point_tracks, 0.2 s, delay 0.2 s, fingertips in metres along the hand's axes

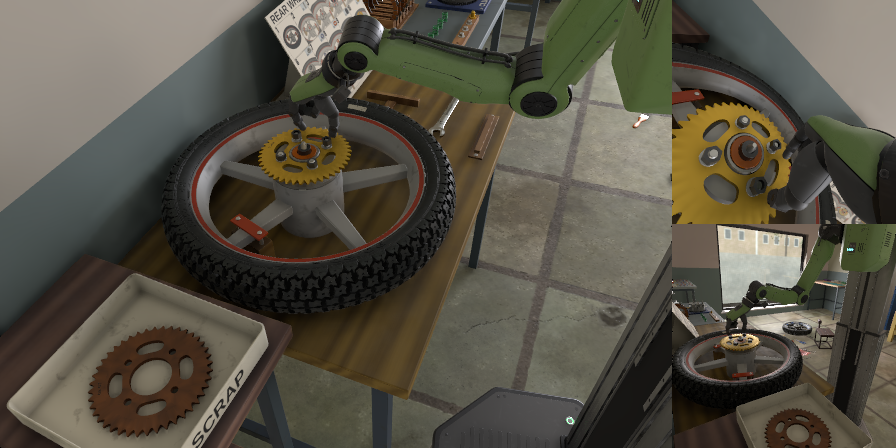R -37 -184 1048, 13 60 79, -90 -26 34, 31, tips 15 15 125, 15 79 125, 6 44 74, -10 40 66. Base. Camera 777, -6 -71 -70
0: (305.3, 76.1, 0.953)
1: (327.8, 129.7, 1.040)
2: (304.1, 124.4, 1.057)
3 thumb: (0.015, 0.015, 0.125)
4 index: (0.015, 0.079, 0.125)
5 middle: (0.006, 0.044, 0.074)
6 ring: (-0.010, 0.040, 0.066)
base: (0.000, 0.000, 0.000)

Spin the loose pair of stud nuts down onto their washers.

0: (307.0, 80.9, 0.943)
1: (328.6, 136.2, 1.027)
2: (304.5, 130.6, 1.045)
4 index: (0.015, 0.078, 0.125)
